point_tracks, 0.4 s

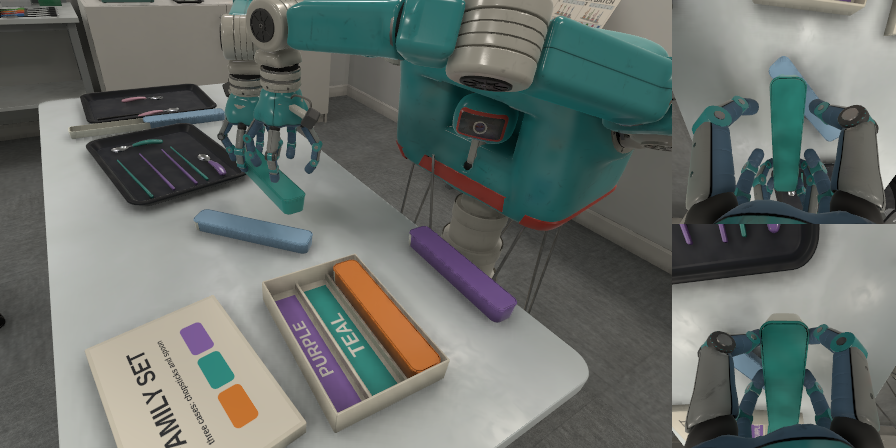R -162 -127 786, -6 82 56, 98 16 -12, 56, tips 0 -35 122, 36 0 122, 0 35 122, -35 0 122. L -89 -102 684, -5 82 57, -19 55 -81, 74, tips 0 44 123, 44 0 123, 0 -44 123, -44 0 123. Base. Camera 455, 6 -82 -57
0: (246.9, 94.5, 0.718)
1: (231.8, 154.2, 0.791)
2: (269.8, 159.7, 0.781)
3: (0.000, -0.035, 0.122)
4: (0.036, 0.000, 0.122)
5: (0.000, 0.035, 0.122)
6: (-0.035, 0.000, 0.122)
10: (280.1, 90.2, 0.616)
11: (273.2, 175.1, 0.646)
12: (289.7, 150.8, 0.722)
13: (0.000, 0.044, 0.123)
14: (0.044, 0.000, 0.123)
15: (0.000, -0.044, 0.123)
16: (-0.044, 0.000, 0.123)
base: (0.000, 0.000, 0.000)

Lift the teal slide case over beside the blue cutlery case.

0: (246.5, 94.7, 0.717)
1: (234.9, 155.1, 0.789)
2: (265.9, 159.4, 0.782)
3: (0.000, -0.012, 0.114)
4: (0.004, 0.000, 0.109)
5: (0.000, 0.003, 0.110)
6: (-0.004, 0.000, 0.109)
10: (279.6, 90.9, 0.615)
11: (272.8, 175.8, 0.646)
12: (289.3, 151.3, 0.722)
base: (0.015, -0.003, 0.060)
